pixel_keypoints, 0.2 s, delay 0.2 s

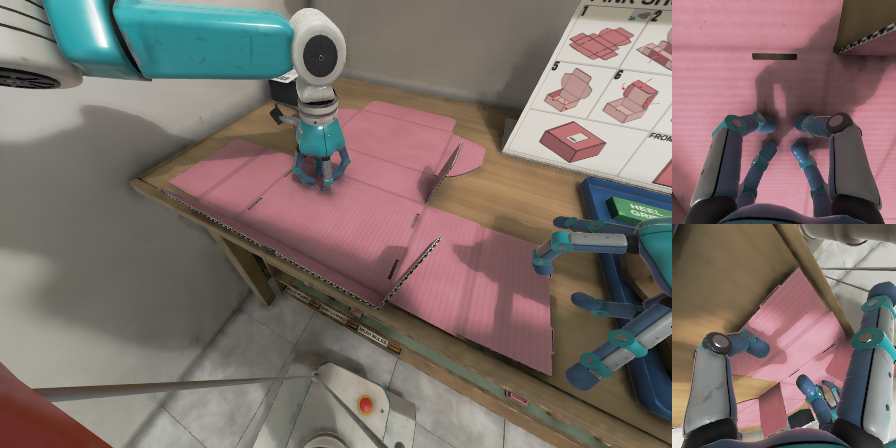R 245 68 251, -39 40 83, -79 -61 -8, 43, tips 0 -28 111, 96 0 109, 0 28 111, -96 0 108. L -27 -92 453, 0 61 79, -28 -76 59, 31, tips 0 23 120, 21 0 120, 0 -21 119, -21 0 120. Base. Head 22 51. Camera 306, 0 -63 -78

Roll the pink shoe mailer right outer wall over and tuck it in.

R832583742723648628675605671t500500500i500500499m500501500r501500501 L482360534483428532490458515t500505503i508500503m500492503r492500503 B500500500 E499500
